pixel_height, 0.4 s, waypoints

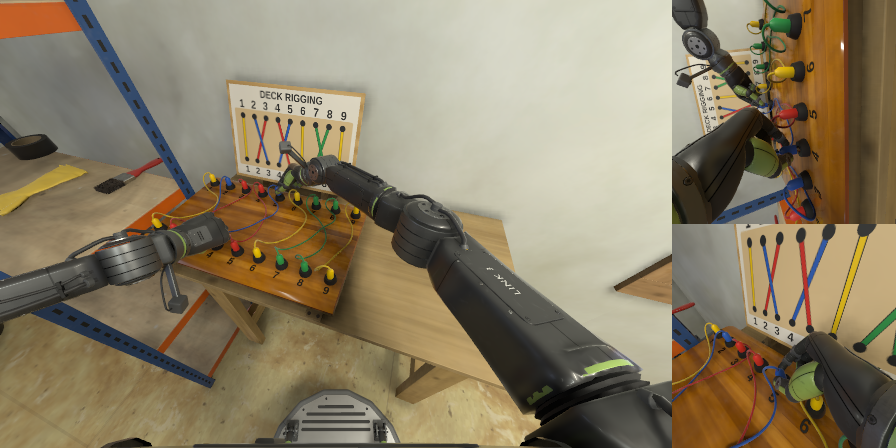R -180 432 573, -70 72 -5, -6 1 100, 2, tips 16 36 123, 17 60 125, 7 45 63, -10 43 56, -22 42 51. L -311 433 370, -43 67 60, -82 -2 -57, 1, tips 13 -36 123, 16 -60 126, 7 -45 62, -10 -43 56, -22 -42 51. Base. Head 0 46. Camera 522, 0 72 70, 100 0 0

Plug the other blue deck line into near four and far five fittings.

R279190083501500501498t503533483i506466481m500500500r500499500l500500500 L211239082499499500499t507465482i508538478m500500500r500500500l500500500 B500500500
